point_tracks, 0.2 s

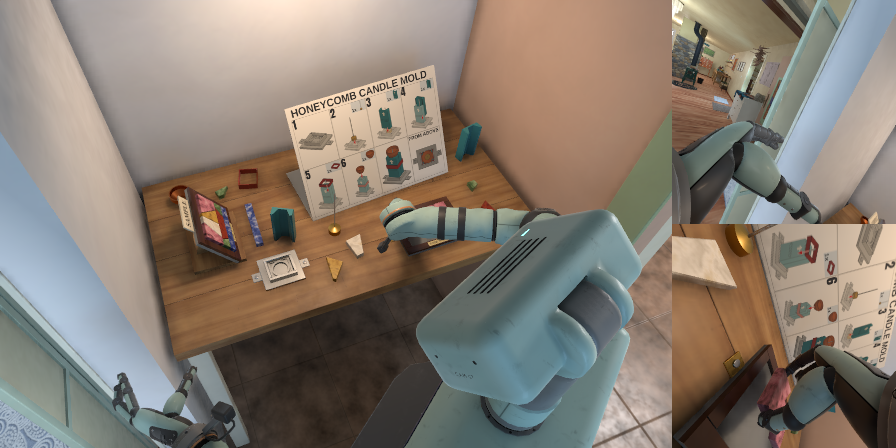R 185 -10 1314, 51 35 78, -35 -75 56, 34, tips 12 8 104, 13 70 106, 5 38 53. L -266 228 772, -21 -57 79, 98 -8 21, 81, tips 13 10 103, 18 -89 104, 3 -89 105. Base. Camera 1077, 0 -61 -79
0: (387.6, 200.6, 1.220)
1: (412.5, 226.8, 1.299)
2: (403.5, 211.2, 1.329)
3: (0.012, 0.008, 0.104)
4: (0.013, 0.070, 0.106)
5: (0.005, 0.038, 0.053)
10: (150.8, 449.4, 0.676)
11: (191.3, 371.1, 0.782)
12: (120.7, 380.3, 0.761)
13: (0.013, 0.010, 0.103)
14: (0.018, -0.089, 0.104)
15: (0.003, -0.089, 0.105)
base: (0.000, 0.000, 0.000)

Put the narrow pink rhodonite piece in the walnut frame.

0: (387.7, 200.9, 1.221)
1: (411.3, 224.7, 1.304)
2: (404.8, 213.6, 1.325)
3: (0.012, 0.022, 0.103)
4: (0.014, 0.057, 0.105)
10: (150.9, 449.6, 0.676)
11: (191.3, 371.2, 0.782)
12: (120.7, 380.4, 0.761)
